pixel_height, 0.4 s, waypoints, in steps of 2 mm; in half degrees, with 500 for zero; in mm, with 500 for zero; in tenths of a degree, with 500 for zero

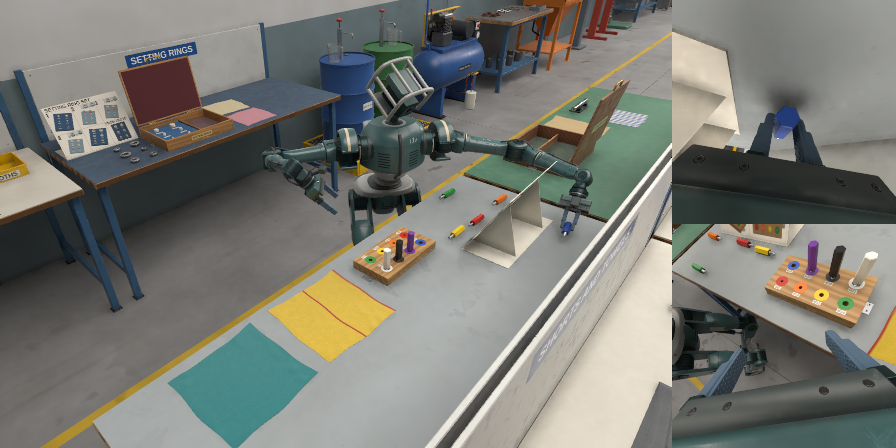R -32 890 1522, 71 71 0, -2 2 -100, 110. L 892 1037 1541, -37 73 -57, 84 1 -54, 27. Base. Camera 1889, -2 54 84, 100 3 0

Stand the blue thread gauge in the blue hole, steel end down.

R333202500 L568196457500495500473 B500500500
